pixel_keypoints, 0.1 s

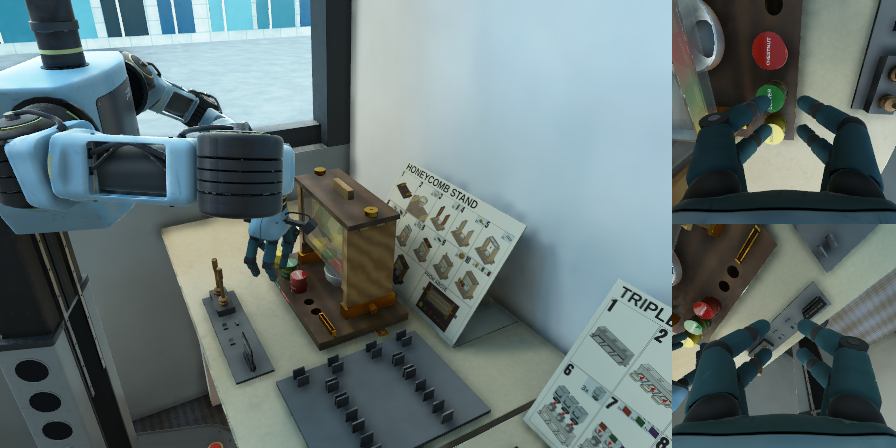R -130 83 919, -8 86 50, -32 45 -83, 28, tips 18 -22 131, 19 22 131, -19 22 131, -19 -22 132. L -144 61 1164, 14 90 42, -89 30 -35, 26, tips 19 21 130, 19 -21 130, -19 -22 130, -19 23 131. Base. Camera 717, 0 -88 -48

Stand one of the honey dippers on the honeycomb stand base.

R410472550413541543412560543i500500500m500500500r500500500 L423432522423501525437495523t500498501i500502501m500503501r500496500 B500500500
